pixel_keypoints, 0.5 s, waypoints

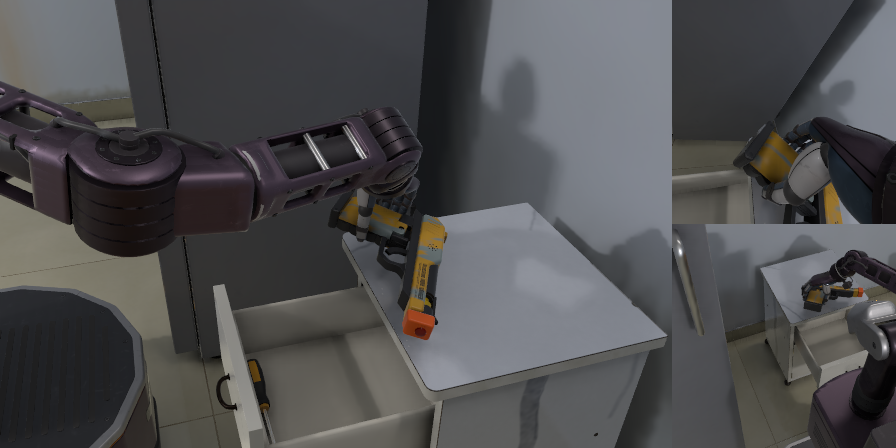R 44 -5 867, -16 76 63, 36 -55 75, 54, tips 13 9 105, 18 76 106, 3 76 105, -11 75 103, -23 73 92. Camera 708, 1 -84 -55

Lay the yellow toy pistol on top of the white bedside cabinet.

R595415550569537558589504538t500531492i500486500m500487498r500494500l500499500
